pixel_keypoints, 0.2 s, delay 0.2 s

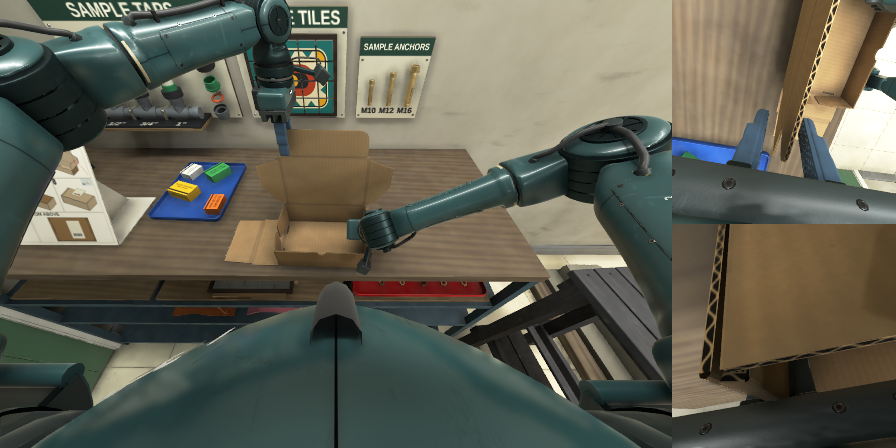R 83 18 618, 2 4 100, -100 -2 2, 9. L -111 -175 499, -2 68 73, -3 73 -68, 31. Base. Head 0 50. Camera 1314, 0 -64 -76

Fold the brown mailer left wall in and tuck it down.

R535508501532508501526508501 L446291503454385524455379482 B500500500
